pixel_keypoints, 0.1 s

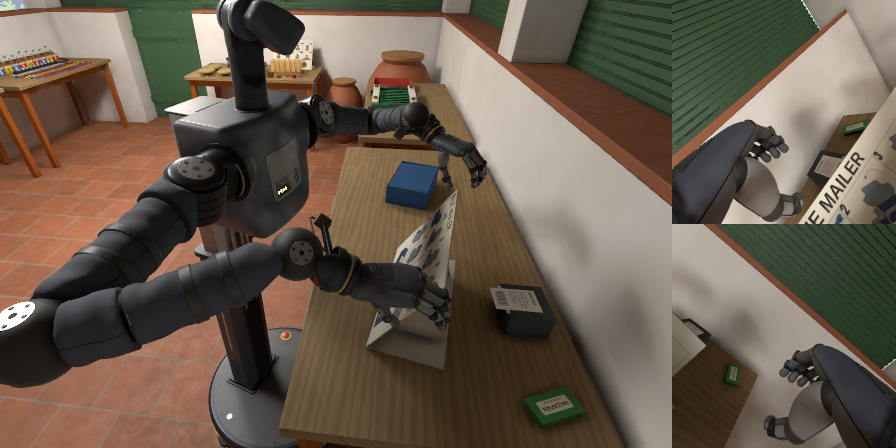R 125 144 571, 43 75 50, 90 -33 -28, 54, tips 15 12 124, 21 81 126, 4 82 125, -13 82 121, -27 84 109. L 326 -105 931, 30 92 25, -62 -1 78, 56, tips 15 -11 124, 21 -82 125, 4 -82 125, -12 -83 122, -27 -85 109. Base. Camera 780, 0 -82 -57

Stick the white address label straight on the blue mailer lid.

R549554500554641500599623500t500500500i500500500m500500500r500500500 L614370500611439500637436500t500500500i500500500m500500501r500499500l500500500 B521501555
